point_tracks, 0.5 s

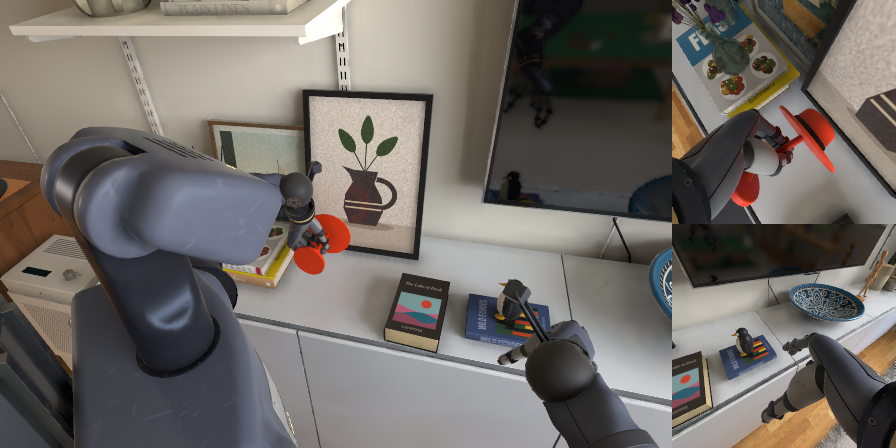R 322 199 697, -12 38 92, 92 -31 25, 96, tips 15 -9 124, 24 103 125, 7 103 125, -10 40 66, -22 39 59. L -29 56 1063, 63 61 48, 70 -19 -68, 0, tips 15 -42 123, 21 -51 126, 4 -50 124, -12 -51 121, -28 -49 109. Camera 799, -7 -79 -61
0: (579.8, 334.5, 0.587)
1: (503.3, 358.9, 0.683)
2: (560.0, 331.6, 0.712)
3: (0.015, -0.009, 0.124)
4: (0.024, 0.103, 0.125)
5: (0.007, 0.103, 0.125)
6: (-0.010, 0.040, 0.066)
7: (-0.022, 0.039, 0.059)
10: (290.4, 215.8, 1.006)
11: (326.0, 244.9, 1.056)
12: (320.5, 246.1, 1.070)
13: (0.015, -0.042, 0.123)
14: (0.021, -0.051, 0.126)
15: (0.004, -0.050, 0.124)
16: (-0.012, -0.051, 0.121)
17: (-0.028, -0.049, 0.109)

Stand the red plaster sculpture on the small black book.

0: (579.8, 334.6, 0.587)
1: (503.2, 359.0, 0.683)
2: (559.9, 331.7, 0.712)
5: (0.007, 0.104, 0.125)
7: (-0.021, 0.039, 0.059)
10: (306.8, 214.9, 0.973)
11: (350.5, 237.2, 1.012)
12: (346.2, 237.7, 1.030)
13: (0.017, -0.053, 0.119)
14: (0.020, -0.041, 0.122)
